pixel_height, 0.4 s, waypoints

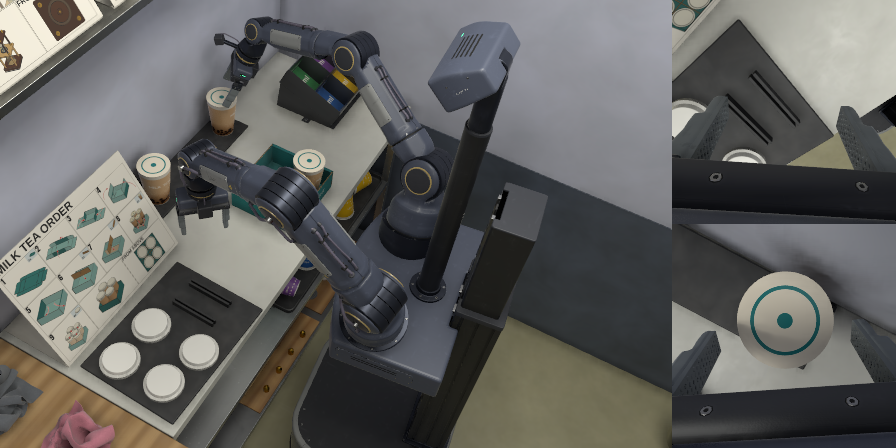R -185 1401 1618, -42 91 -3, -8 0 100, 106. L -190 1367 1094, 0 100 0, 96 0 28, 87. Base. Camera 1564, 7 77 63, 100 -9 0

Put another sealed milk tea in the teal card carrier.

R220100117501500500500 L203224196 B500500500
